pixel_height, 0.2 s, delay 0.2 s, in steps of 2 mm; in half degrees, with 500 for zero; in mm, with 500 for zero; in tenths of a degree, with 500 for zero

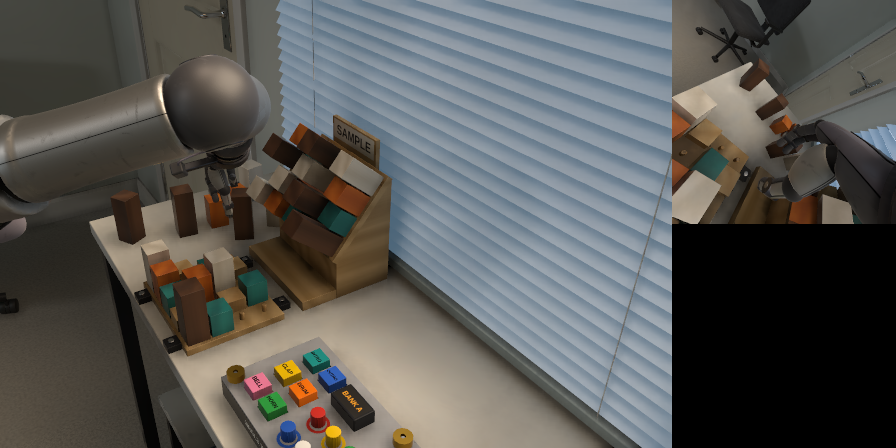R -187 525 944, 7 100 2, -40 1 92, 44, tips 13 11 104, 20 68 106, 5 68 106, -8 34 55. Base. Camera 1390, 0 51 86, 100 0 0

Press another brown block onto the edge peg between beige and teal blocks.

R235171437505526488501t500500500i500499500m500500500r499500499 B500500500
